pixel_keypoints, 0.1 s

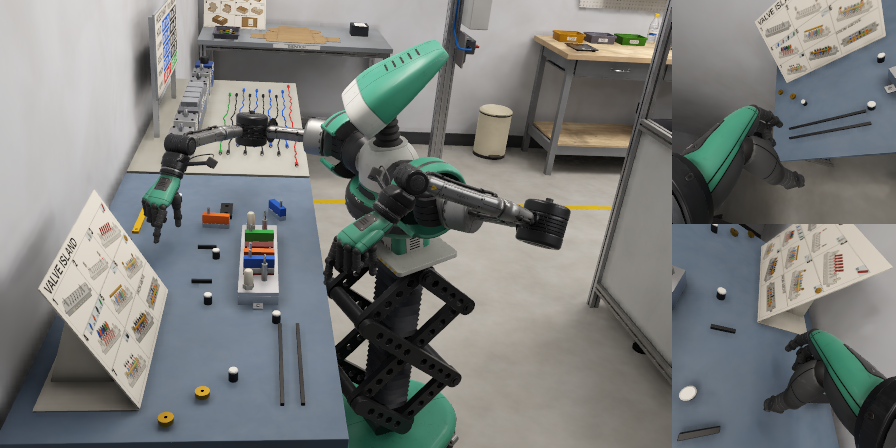R -429 16 1746, -4 90 43, -34 39 -86, 59, tips 15 -3 124, 15 97 125, 6 43 74, -10 40 66, -21 39 59. L 29 99 1347, -7 90 44, 89 -14 43, 59, tips 15 3 125, 15 -97 125, 6 -44 74, -10 -40 66, -21 -39 59. Base. Camera 897, 7 -90 -44

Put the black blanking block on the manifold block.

R317443502332500501306516503t500500500m500500500l500500500 L518491500530569499497579501t500500500i500500501m500500500r500500499l500500500 B500500500
